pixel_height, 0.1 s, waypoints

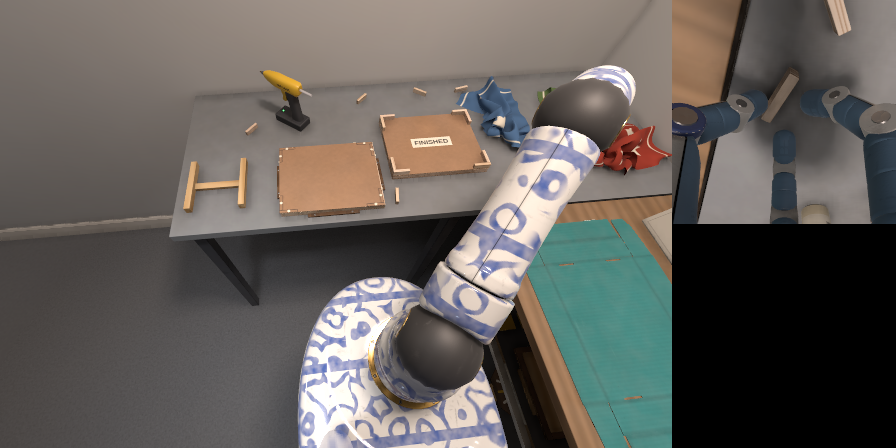R 519 667 503, 0 100 -1, 6 1 100, 28, tips 0 -22 147, 19 11 146, -19 11 146. Base. Head -6 60. Camera 702, 0 87 50, 100 0 0

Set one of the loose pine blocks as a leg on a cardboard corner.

R525188016501501501501i500500500m500500500 B500500500 E498498
